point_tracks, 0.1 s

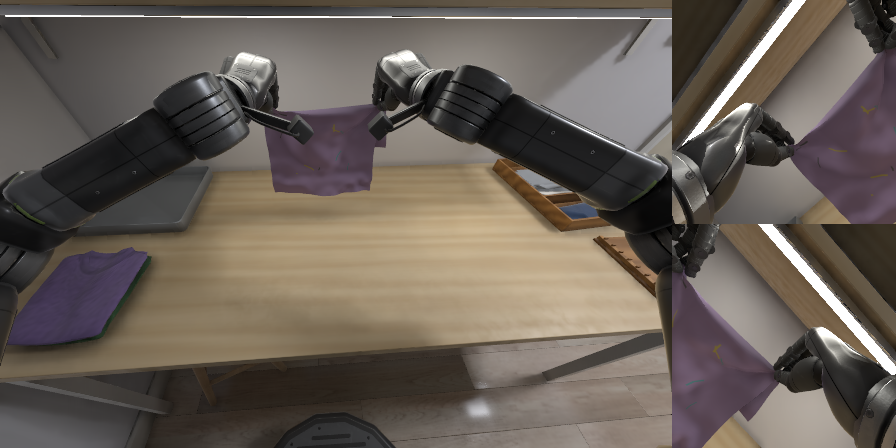R 89 -248 469, -10 -6 99, -35 -93 -10, 0, tips 15 38 125, 22 49 125, 3 48 126, -12 46 122, -28 49 109. L -127 -229 448, -10 -6 99, -20 98 4, 0, tips 15 -38 126, 23 -51 126, 4 -51 126, -12 -47 122, -28 -49 109. Base. Head -3 36. Camera 496, 1 -69 -72
0: (402.8, 62.2, 0.350)
1: (381.0, 104.0, 0.470)
2: (377.6, 94.2, 0.468)
3: (0.015, 0.038, 0.125)
4: (0.022, 0.049, 0.125)
5: (0.003, 0.048, 0.126)
6: (-0.012, 0.046, 0.122)
7: (-0.028, 0.049, 0.109)
10: (252.9, 65.6, 0.329)
11: (267.7, 108.6, 0.449)
12: (269.6, 98.1, 0.448)
13: (0.015, -0.038, 0.126)
14: (0.023, -0.051, 0.126)
15: (0.004, -0.051, 0.126)
16: (-0.012, -0.047, 0.122)
17: (-0.028, -0.049, 0.109)
base: (0.000, 0.000, 0.000)
head: (-0.053, 0.629)

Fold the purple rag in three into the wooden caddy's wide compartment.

0: (402.9, 61.4, 0.350)
1: (381.0, 103.2, 0.470)
2: (377.7, 93.4, 0.468)
3: (0.016, 0.050, 0.120)
4: (0.021, 0.042, 0.123)
5: (0.004, 0.045, 0.124)
6: (-0.012, 0.047, 0.122)
7: (-0.028, 0.050, 0.109)
10: (253.0, 65.1, 0.329)
11: (267.7, 108.0, 0.449)
12: (269.6, 97.5, 0.448)
13: (0.016, -0.052, 0.121)
14: (0.021, -0.042, 0.123)
15: (0.005, -0.047, 0.124)
16: (-0.013, -0.048, 0.122)
head: (-0.053, 0.631)
